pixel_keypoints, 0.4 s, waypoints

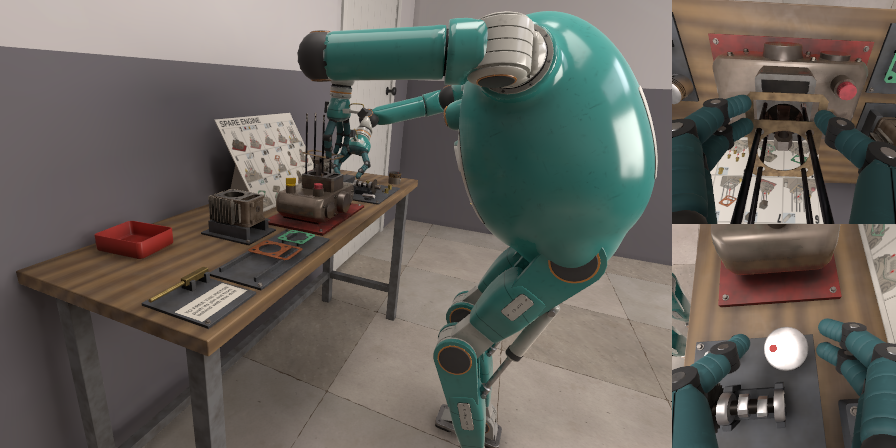R 42 -176 1401, -33 89 -32, -89 -19 41, 59, tips 0 -39 146, 12 38 146, -12 37 146. L -4 -208 1153, -11 93 36, -43 29 -86, 55, tips 0 36 146, 12 -36 146, -12 -36 147. Base. Camera 1063, 4 -94 -33

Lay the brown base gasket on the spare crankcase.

R522380500523425499500421502t500500500i500501501m500500500 L501350513493415519501410507t500492499i500505499m500506499 B500500500
